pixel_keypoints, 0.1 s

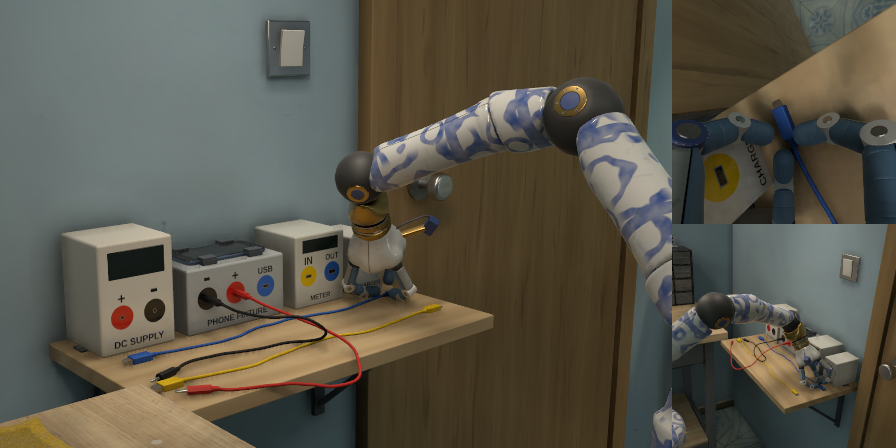R 82 109 1426, 19 70 69, -27 71 -65, 19, tips 0 -18 133, 15 9 132, -15 8 132. Base. Camera 398, 0 -98 -20

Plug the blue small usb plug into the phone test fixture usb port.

R538524500552588499547612501t500505500i497498500m504498500 B500500500
